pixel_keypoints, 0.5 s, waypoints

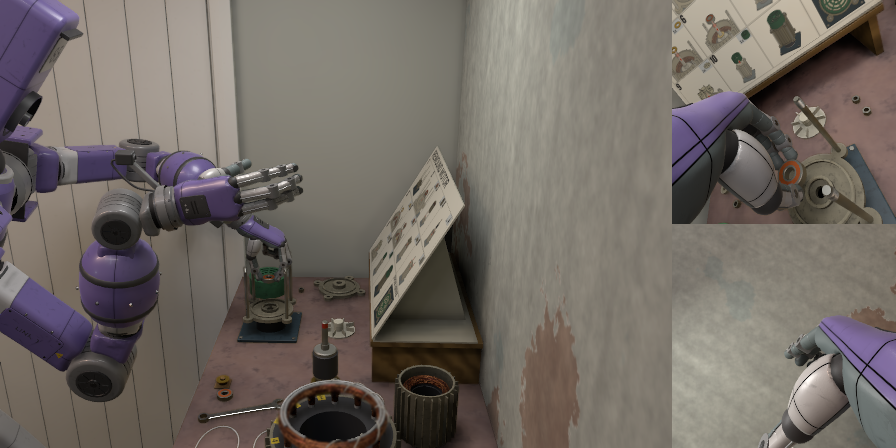R -102 -81 955, 73 -40 56, 66 17 -73, 96, tips 15 -12 123, 21 106 124, 4 106 125, -13 107 122. L -148 113 1451, 0 93 37, -100 4 -9, 23, tips 15 -25 124, 25 -64 126, 7 -63 125, -10 -42 56. Base. Camera 747, 0 -94 -35

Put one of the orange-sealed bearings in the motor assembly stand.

R362463500409411500454423500 L432534513427607513441606512t503487497i499507498m500506498r499499500 B500500500
